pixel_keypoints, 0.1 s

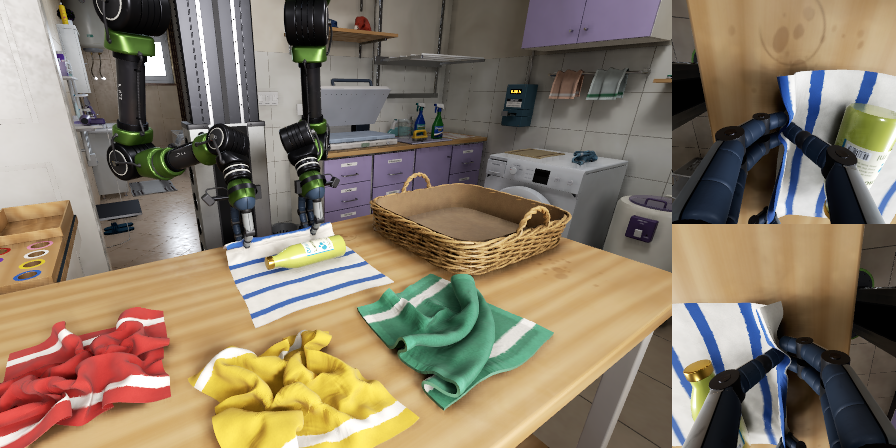R -217 41 834, -1 93 36, -51 -32 80, 0, tips 0 -7 144, 12 3 146, -12 3 146. L -63 12 908, 0 93 36, 51 31 -80, 0, tips 0 7 145, 12 -5 146, -12 -4 146. Base. Camera 1263, 0 -93 -36

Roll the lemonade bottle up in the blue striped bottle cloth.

R406443476412519477408513485t500528483i500478487m500478487 L476431480479500484476496484t500478487i500517491m500517491 B500500500
